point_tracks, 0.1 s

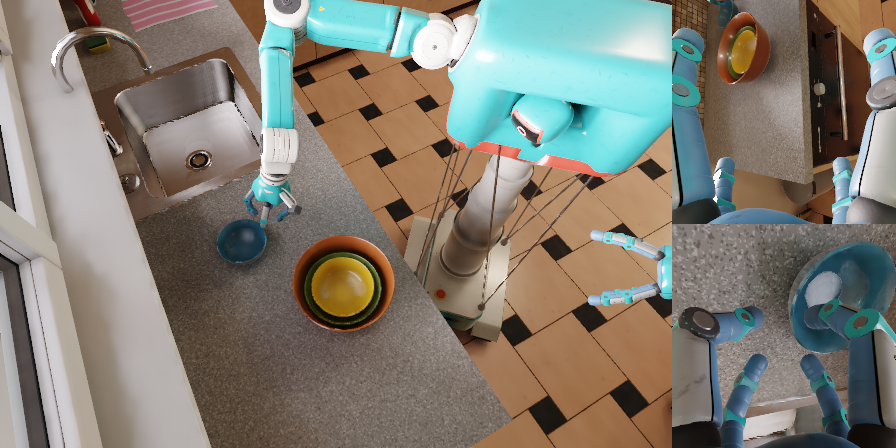R -162 -23 1008, -23 62 75, -97 -24 -10, 43, tips 0 -28 123, 28 0 123, 0 28 123, -28 0 123. L 453 72 720, -73 -3 68, 51 -68 52, 126, tips 0 73 123, 73 0 123, 0 -73 123, -73 0 123. Camera 954, -2 -49 -87
0: (272.5, 177.5, 0.918)
1: (279.3, 216.4, 1.011)
2: (253.2, 210.0, 1.004)
3: (0.000, -0.028, 0.123)
4: (0.028, 0.000, 0.123)
5: (0.000, 0.028, 0.123)
6: (-0.028, 0.000, 0.123)
10: (696.5, 273.5, 0.638)
11: (610.9, 235.8, 0.758)
12: (595.1, 299.3, 0.681)
13: (0.000, 0.073, 0.123)
14: (0.073, 0.000, 0.123)
15: (0.000, -0.073, 0.123)
16: (-0.073, 0.000, 0.123)

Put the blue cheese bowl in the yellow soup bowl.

0: (269.2, 185.0, 0.932)
1: (274.8, 222.1, 1.024)
2: (252.5, 216.6, 1.019)
3: (0.000, -0.025, 0.124)
4: (0.023, 0.000, 0.123)
5: (0.000, 0.023, 0.123)
6: (-0.023, 0.000, 0.123)
10: (696.4, 273.6, 0.638)
11: (610.8, 235.9, 0.758)
12: (595.0, 299.4, 0.681)
